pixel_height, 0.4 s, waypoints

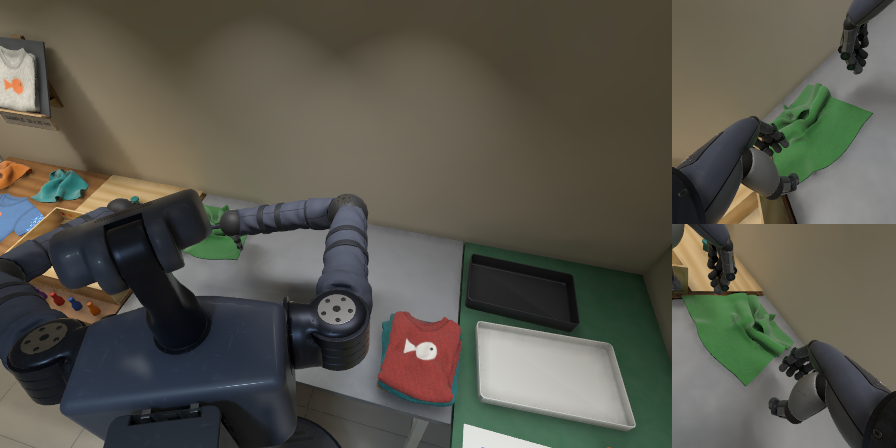R -317 911 811, -4 100 5, -16 -6 98, 42, tips 15 18 124, 21 75 126, 4 75 125, -13 76 122, -27 78 109. L -527 906 845, 3 100 6, -40 7 -91, 41, tips 14 -19 124, 21 -75 125, 4 -75 125, -13 -76 122, -28 -78 109. Base. Camera 1020, -1 72 69, 100 2 0

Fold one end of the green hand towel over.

R225245048497518497501t500500500i500499500m500499500r500500500l500500500 L174237047497507501501t500500500i500501500m500500500r500500500l500500500
